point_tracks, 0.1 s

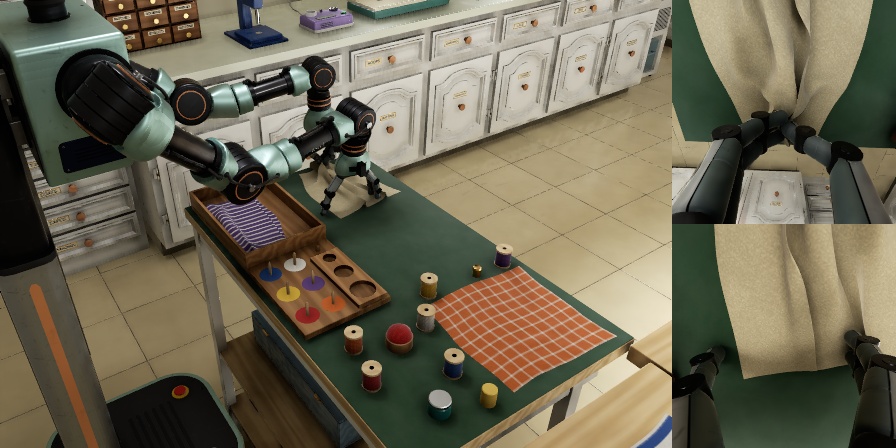R 34 -56 1536, -3 76 64, 84 -32 43, 126, tips 0 -73 145, 12 70 146, -12 74 145. L -38 -170 1653, 2 83 56, -85 32 -43, 0, tips 0 6 142, 12 -4 144, -12 -6 145. Base. Camera 827, -2 -83 -56
0: (351.6, 159.1, 1.459)
1: (323.5, 209.3, 1.505)
2: (373.6, 190.9, 1.568)
3: (0.000, -0.073, 0.145)
4: (0.012, 0.070, 0.146)
5: (-0.012, 0.074, 0.145)
10: (318.9, 116.0, 1.585)
11: (317.4, 159.3, 1.648)
12: (323.9, 157.2, 1.657)
13: (0.000, 0.006, 0.142)
14: (0.012, -0.004, 0.144)
15: (-0.012, -0.006, 0.145)
base: (0.000, 0.000, 0.000)

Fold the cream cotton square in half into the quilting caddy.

0: (350.6, 161.0, 1.460)
1: (324.7, 210.1, 1.509)
2: (370.0, 193.8, 1.566)
3: (0.000, -0.071, 0.146)
5: (-0.012, 0.061, 0.149)
10: (318.9, 117.3, 1.586)
11: (317.4, 160.6, 1.649)
12: (323.9, 158.5, 1.658)
13: (0.000, -0.009, 0.133)
14: (0.012, 0.009, 0.137)
15: (-0.012, 0.008, 0.138)
